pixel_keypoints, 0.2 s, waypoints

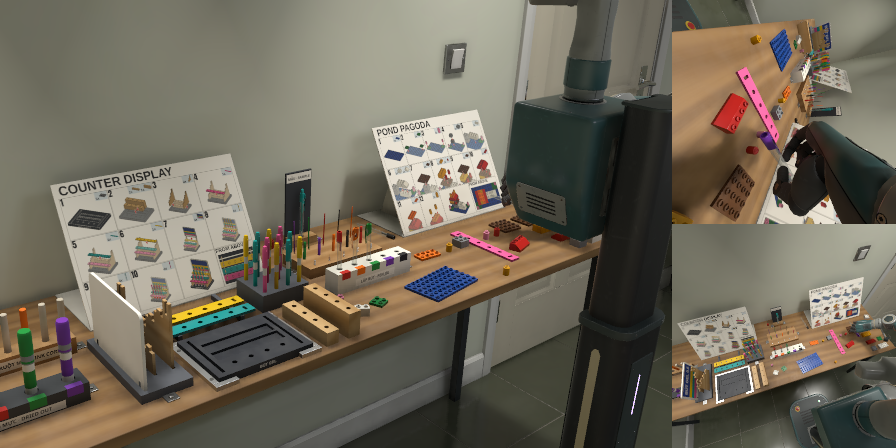R 458 -54 2072, -38 57 73, -78 22 -58, 1, tips 17 35 106, 19 56 108, 6 45 63, -10 43 57, -21 42 52. Base. Camera 785, 4 -93 -37

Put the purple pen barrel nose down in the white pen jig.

R694427500671468499668469501t500503499i501497498m500499501r500500500l500500500 B500536499
